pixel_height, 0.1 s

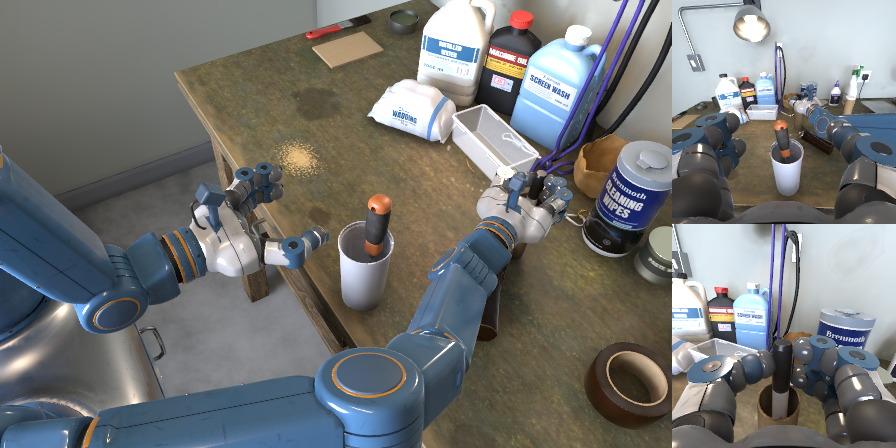R 313 613 602, 64 -5 77, 77 -1 -64, 13, tips 0 -19 107, 15 17 109, -15 17 109. L -57 497 443, 84 4 54, 54 -1 -84, 80, tips 0 52 116, 15 -50 117, -15 -50 118. Camera 779, 0 76 65, 100 0 0

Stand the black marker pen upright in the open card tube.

R535189155500500500487t500513491i500489492m500488492 L286210282500500500501t500501501i500499500m500500500
